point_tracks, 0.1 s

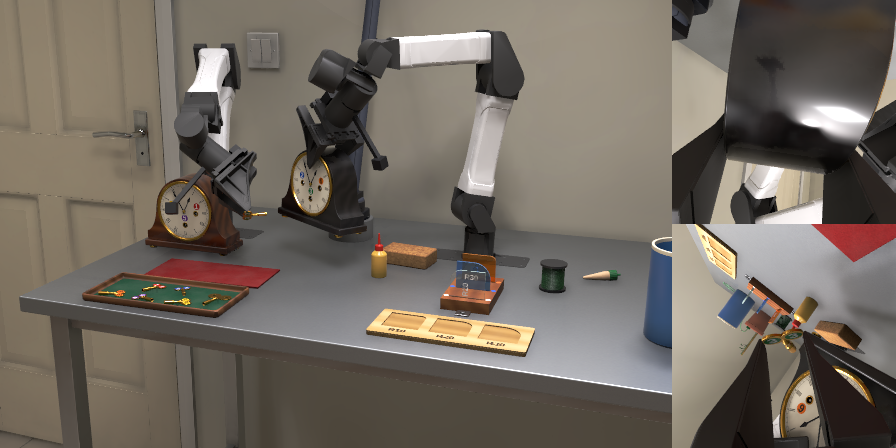R -175 -26 1586, 76 60 -26, -7 48 88, 28. L -22 -124 1656, -49 53 70, -76 13 -64, 67. Camera 512, -1 -97 -26
0: (199.1, 173.4, 1.617)
1: (243.7, 203.4, 1.565)
2: (244.3, 215.8, 1.607)
10: (354.1, 124.4, 1.572)
11: (306.8, 162.9, 1.628)
12: (340.2, 159.1, 1.683)

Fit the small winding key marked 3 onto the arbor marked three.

0: (207.0, 170.9, 1.625)
1: (255.7, 198.8, 1.584)
2: (253.9, 210.2, 1.615)
10: (354.1, 121.7, 1.568)
11: (310.7, 159.6, 1.634)
12: (342.3, 157.4, 1.678)
